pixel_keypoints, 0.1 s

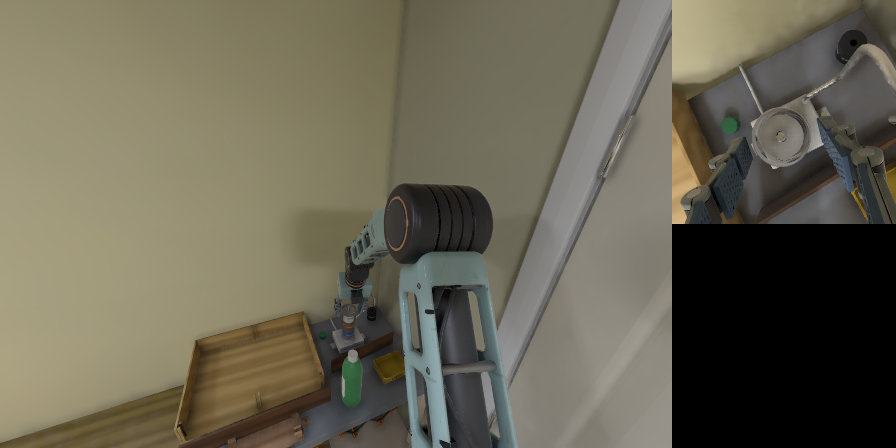R 48 298 782, -5 75 66, 99 -5 13, 66. Base. Camera 740, 0 -92 -38

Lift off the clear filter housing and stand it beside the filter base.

R515603512501631512525629510 B500500500
